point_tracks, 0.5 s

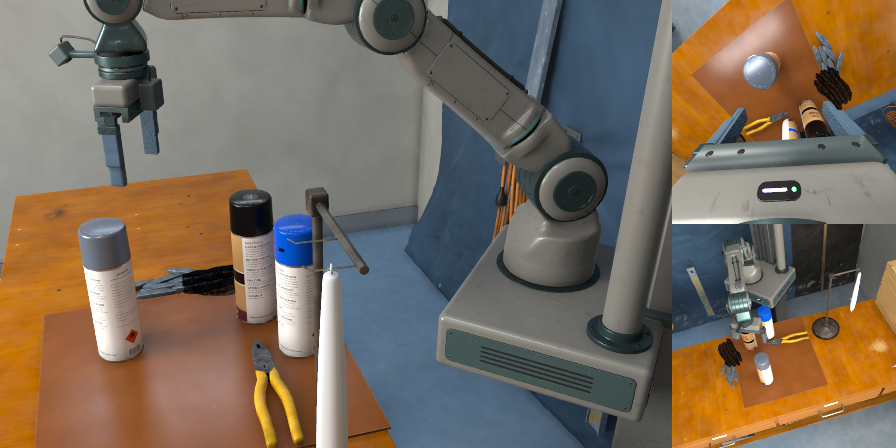R -277 -88 1024, 0 90 44, 14 -44 89, 110. Camera 1575, 0 -89 -45
0: (123.4, 73.8, 0.971)
1: (115.6, 177.5, 0.966)
2: (151.6, 143.5, 1.081)

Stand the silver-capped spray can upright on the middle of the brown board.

0: (86.4, 120.8, 0.967)
1: (79.0, 225.2, 0.962)
2: (116.9, 185.9, 1.077)
